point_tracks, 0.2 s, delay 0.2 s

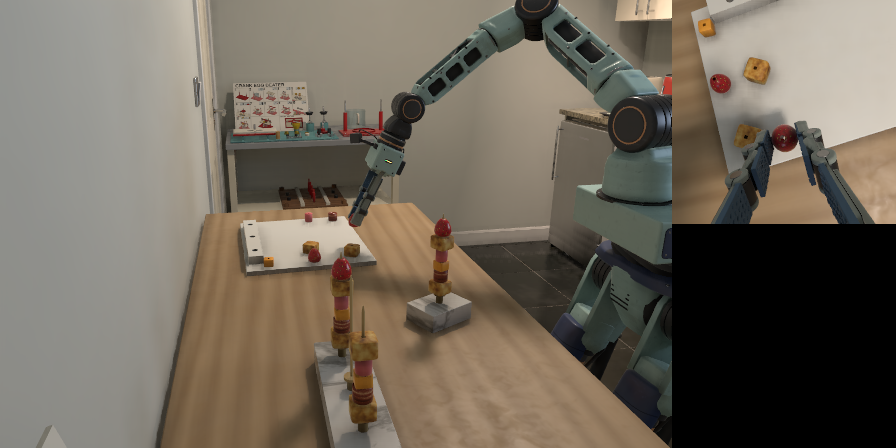R 52 -24 1393, -41 88 23, -13 -31 94, 29. Base. Camera 504, -1 -95 -31
0: (377.4, 168.7, 1.366)
1: (358.0, 216.2, 1.371)
2: (354.6, 210.4, 1.416)
base: (0.000, 0.000, 0.000)

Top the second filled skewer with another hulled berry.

0: (380.1, 160.4, 1.253)
1: (359.0, 212.2, 1.258)
2: (355.4, 206.3, 1.302)
